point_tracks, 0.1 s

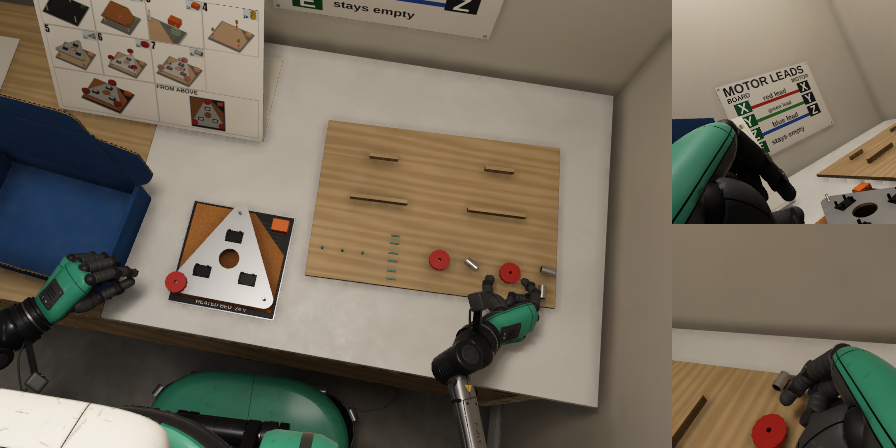R 301 102 1102, 8 -53 85, 100 8 -4, 29, tips 15 16 124, 15 77 126, 6 44 74, -10 40 66, -22 39 60. L -341 88 1037, 68 -14 72, -40 75 53, 0, tips 15 -36 125, 16 -57 125, 6 -44 74, -10 -40 66, -22 -39 60. Base. Camera 1146, 0 -31 -95
0: (519.0, 327.6, 1.001)
1: (493.1, 280.5, 1.103)
2: (521.3, 282.9, 1.101)
3: (0.015, 0.016, 0.124)
4: (0.015, 0.077, 0.126)
5: (0.006, 0.044, 0.074)
6: (-0.010, 0.040, 0.066)
7: (-0.022, 0.039, 0.060)
10: (54.6, 293.1, 0.950)
11: (126.2, 281.1, 1.042)
12: (129.0, 272.6, 1.031)
13: (0.015, -0.036, 0.125)
14: (0.016, -0.057, 0.125)
15: (0.006, -0.044, 0.074)
16: (-0.010, -0.040, 0.066)
17: (-0.022, -0.039, 0.060)
base: (0.000, 0.000, 0.000)

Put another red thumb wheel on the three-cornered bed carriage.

0: (524.1, 328.8, 1.013)
1: (500.3, 281.7, 1.115)
2: (528.2, 285.3, 1.113)
6: (-0.010, 0.040, 0.065)
10: (54.6, 293.1, 0.950)
11: (126.1, 281.1, 1.042)
12: (128.9, 272.5, 1.031)
13: (0.015, -0.036, 0.124)
